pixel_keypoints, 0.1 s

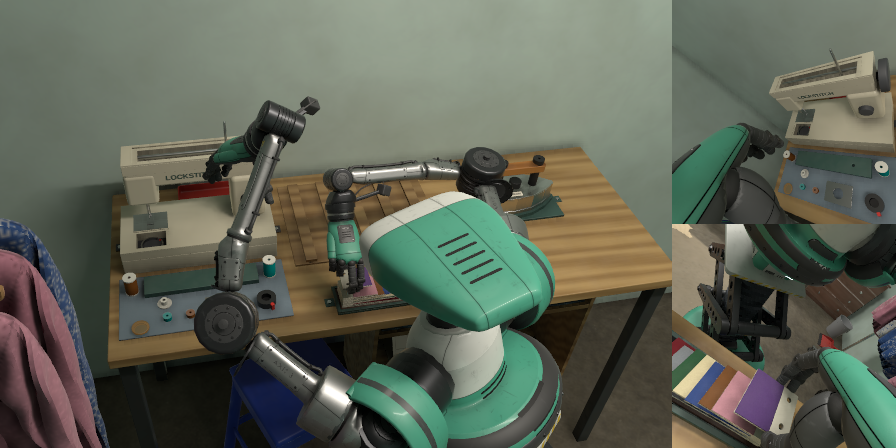R 31 117 1547, -5 74 67, 22 66 -72, 51, tips 15 14 124, 24 80 125, 7 80 125, -10 43 56, -22 41 51. L -170 -73 1307, -4 74 67, 80 43 -43, 96, tips 15 12 123, 21 -106 124, 4 -106 125, -13 -107 122, -28 -104 102. Base. Camera 1986, 4 -74 -67

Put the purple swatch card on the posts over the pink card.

R517520502510565499516592506t501516498i499492499m500492498r500500500l501500501 L406362500 B500500500
